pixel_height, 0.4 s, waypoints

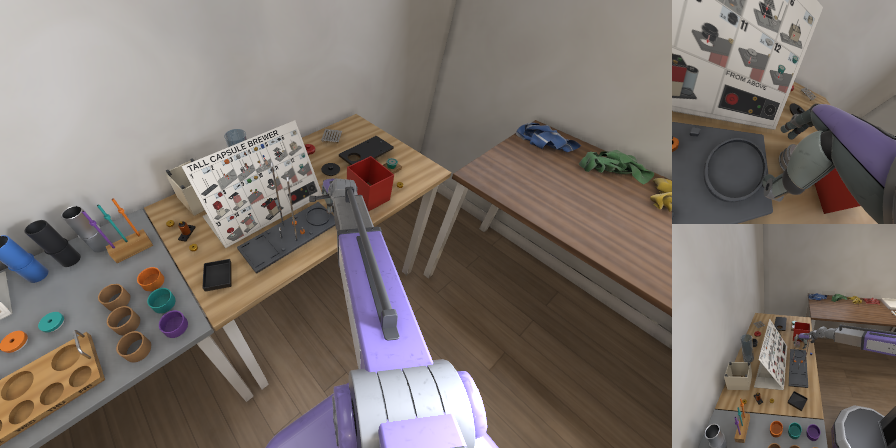R -31 821 829, -11 98 15, -14 -16 98, 68, tips 15 8 122, 24 92 122, 6 90 123, -8 31 77, -18 32 69. Base. Camera 894, 0 75 66, 100 0 0

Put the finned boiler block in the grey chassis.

R337192070511512491507t500494500i500500500m500502500r500500500l500500500 B500500500
